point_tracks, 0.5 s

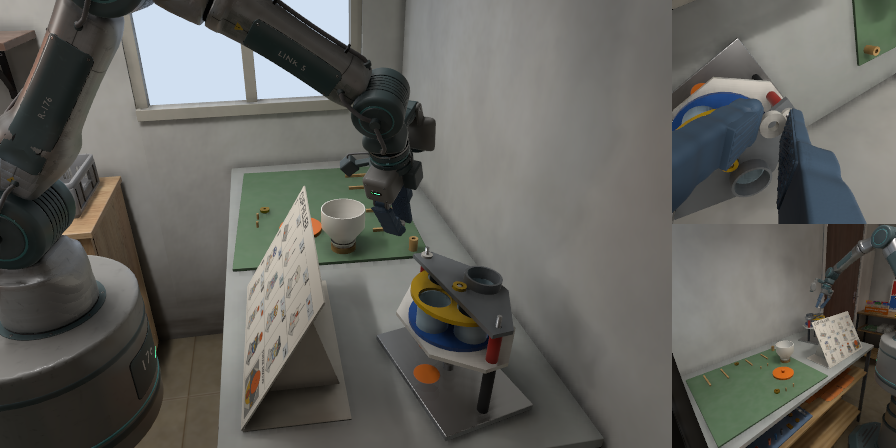R 116 -11 887, 21 64 74, 47 -73 49, 19. Base. Camera 733, -1 -87 -49
0: (391.7, 168.2, 0.798)
1: (396.0, 224.8, 0.877)
2: (404.8, 209.0, 0.897)
base: (0.000, 0.000, 0.000)

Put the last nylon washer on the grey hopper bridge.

0: (429.1, 188.6, 0.749)
1: (434.9, 247.1, 0.825)
2: (446.8, 233.4, 0.838)
